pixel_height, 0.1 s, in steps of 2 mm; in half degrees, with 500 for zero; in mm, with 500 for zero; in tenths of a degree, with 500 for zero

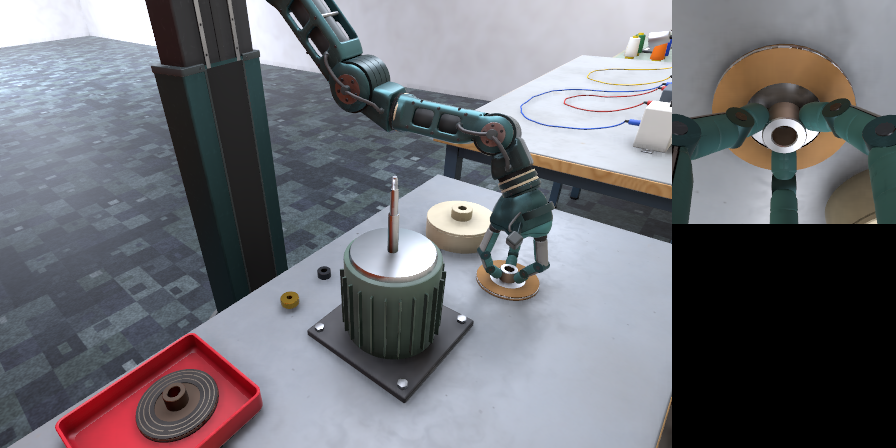R 287 477 592, 0 100 0, -54 0 84, 25, tips 0 -21 152, 18 10 152, -18 10 152. Base. Camera 1224, -2 53 85, 100 5 0

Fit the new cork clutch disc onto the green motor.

R510262381500500500485t500509496i487493494m514492494 B500500500
